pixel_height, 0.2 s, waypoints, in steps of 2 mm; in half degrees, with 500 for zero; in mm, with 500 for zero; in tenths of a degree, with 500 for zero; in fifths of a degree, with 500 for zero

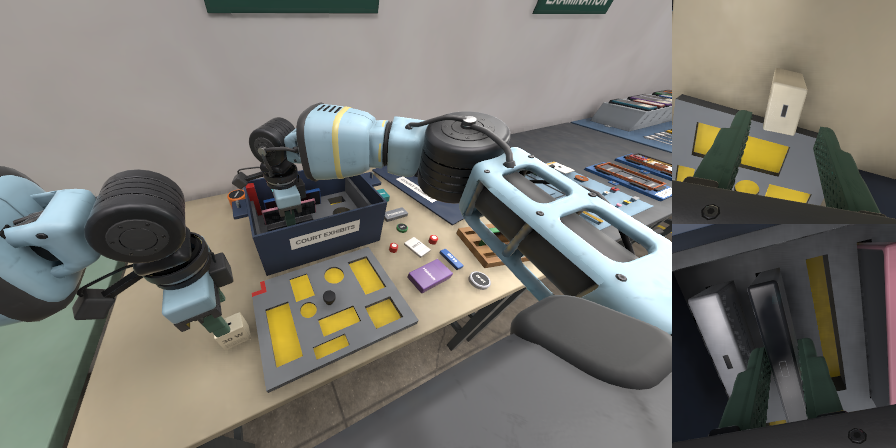R -114 381 410, 0 100 0, -37 0 93, 23. L -190 353 168, 0 100 0, -45 0 89, 49. Base. Head -23 43. Camera 1307, 0 68 73, 100 0 0

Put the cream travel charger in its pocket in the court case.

R289222463500500500510 L218311477501500500500 E501500
